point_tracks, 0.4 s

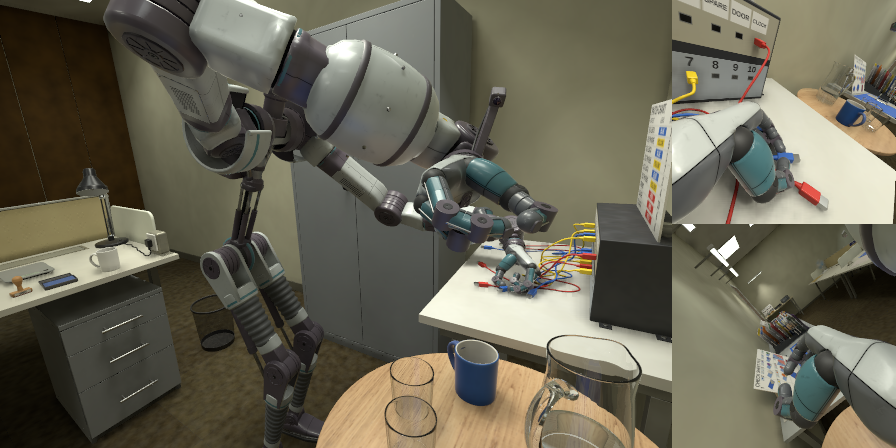R 169 9 300, 36 52 -77, -93 15 -33, 7, tips 24 39 133, 26 78 135, 9 54 93. L 507 199 991, -63 76 -19, -48 -18 86, 1, tips 25 -42 134, 27 -72 135, 9 -54 81. Base. Camera 1251, -7 -97 -24
0: (441.4, 177.7, 0.393)
1: (532.9, 230.8, 0.305)
2: (510.8, 235.6, 0.296)
3: (0.024, 0.039, 0.133)
4: (0.026, 0.078, 0.135)
5: (0.009, 0.054, 0.093)
10: (525.4, 258.6, 1.014)
11: (501.5, 288.5, 1.000)
12: (507.9, 290.9, 0.982)
13: (0.025, -0.042, 0.134)
14: (0.027, -0.072, 0.135)
15: (0.009, -0.054, 0.081)
base: (0.000, 0.000, 0.000)

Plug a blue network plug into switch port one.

0: (441.7, 177.9, 0.393)
1: (533.3, 231.1, 0.305)
2: (511.1, 235.9, 0.296)
5: (0.009, 0.054, 0.092)
10: (514.2, 247.0, 1.047)
11: (494.5, 277.2, 1.022)
12: (500.9, 279.0, 1.006)
13: (0.026, -0.059, 0.125)
14: (0.030, -0.056, 0.127)
15: (0.009, -0.055, 0.079)
